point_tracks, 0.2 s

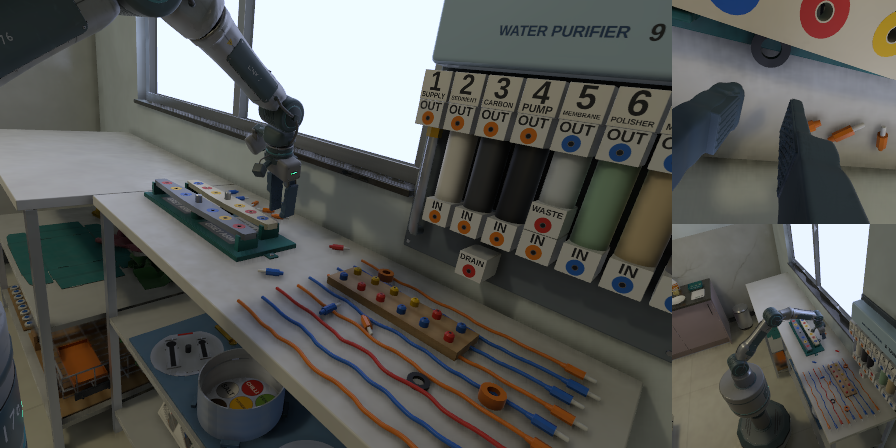R -153 -46 979, -13 81 58, -66 -50 55, 33. Base. Camera 1197, 15 -93 -33
0: (277.6, 163.1, 0.910)
1: (281.6, 210.0, 0.965)
2: (269.7, 200.2, 0.994)
base: (0.000, 0.000, 0.000)

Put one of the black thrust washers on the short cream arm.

0: (273.2, 164.6, 0.902)
1: (277.6, 211.7, 0.957)
2: (265.7, 201.8, 0.986)
